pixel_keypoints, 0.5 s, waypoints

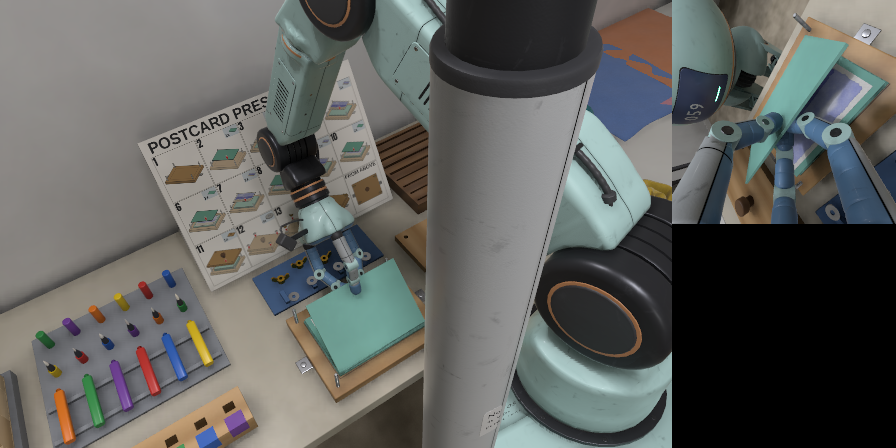R 26 100 817, 41 91 9, -30 5 95, 0, tips 0 -10 146, 6 4 146, -6 4 146. Base. Camera 1559, -8 -66 -75

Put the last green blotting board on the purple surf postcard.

R482505550512600554509598547t500510495i488491492m512492492 B500500500
